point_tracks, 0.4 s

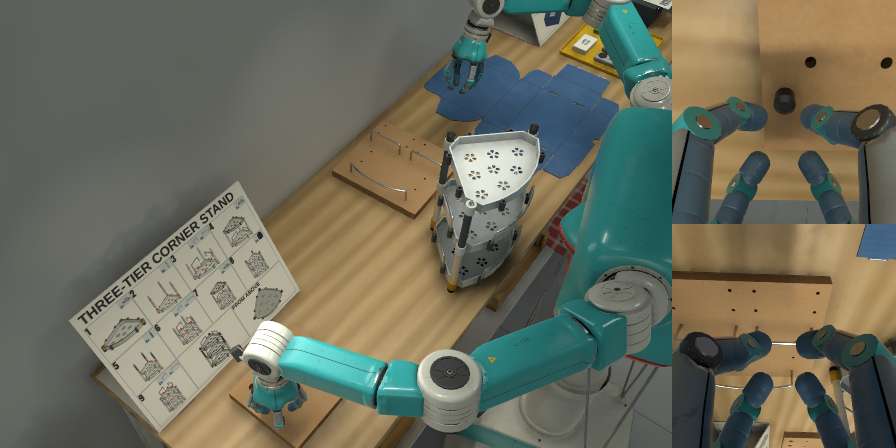R 305 -341 1664, -17 80 58, 20 61 -77, 26, tips 0 -20 123, 19 0 123, 0 20 123, -19 0 123. L -106 339 1247, 0 65 76, -11 -76 64, 32, tips 0 23 123, 23 0 123, 0 -22 123, -23 0 123. Camera 1268, 0 -63 -77
0: (472.8, 38.2, 1.594)
1: (455.4, 80.6, 1.682)
2: (461.8, 88.9, 1.646)
3: (0.000, -0.020, 0.123)
4: (0.019, 0.000, 0.123)
5: (0.000, 0.020, 0.123)
6: (-0.019, 0.000, 0.123)
10: (272.9, 375.7, 1.156)
11: (276.7, 393.7, 1.264)
12: (278.4, 419.8, 1.230)
13: (0.000, 0.023, 0.123)
14: (0.023, 0.000, 0.123)
15: (0.000, -0.022, 0.123)
16: (-0.023, 0.000, 0.123)

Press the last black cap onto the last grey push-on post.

0: (472.7, 38.3, 1.594)
1: (455.3, 80.6, 1.682)
2: (461.7, 88.9, 1.646)
10: (274.9, 386.4, 1.191)
11: (278.4, 402.9, 1.299)
12: (280.1, 428.6, 1.266)
15: (0.000, -0.023, 0.122)
16: (-0.022, 0.000, 0.123)
